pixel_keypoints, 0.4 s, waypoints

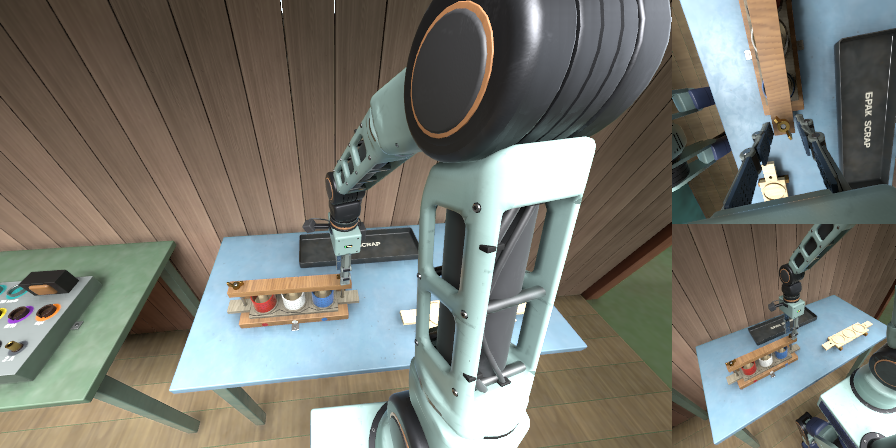R 19 131 669, 0 74 67, -19 -66 73, 41. Base. Camera 717, 0 -74 -67

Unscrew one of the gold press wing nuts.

R506527507508585507503559506 B500500500
